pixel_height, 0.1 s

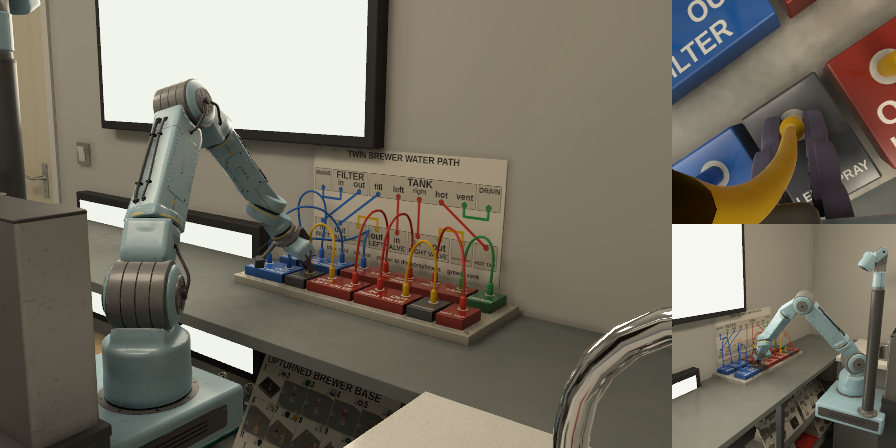R -64 411 1530, 50 82 28, 48 0 -87, 12. Base. Camera 474, 0 19 98, 100 -2 0

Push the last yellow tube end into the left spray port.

R306264063500500500518 B500500500
